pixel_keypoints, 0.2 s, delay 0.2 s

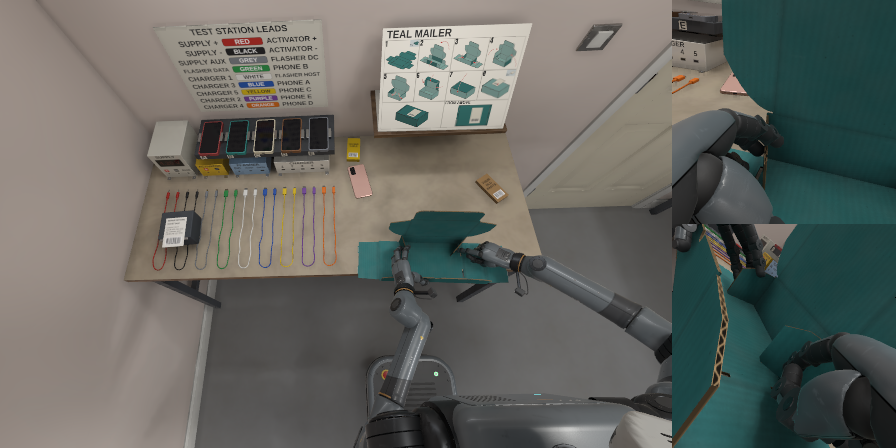R 498 123 1149, -27 17 95, -78 -62 -11, 0, tips 35 78 95, 29 109 121, 6 40 64, -13 38 60. L 276 142 1099, 60 -8 80, 48 83 -28, 96, tips 17 21 117, 30 -112 120, 6 -119 119, -19 -112 120. Base. Camera 1940, -3 -41 -91

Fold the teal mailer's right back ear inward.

R667546498643554498639549498t501501500i500503498m500500500r500500500 L563570503587581502569538503t500500500i500500500m500506502r500500500 B500500500
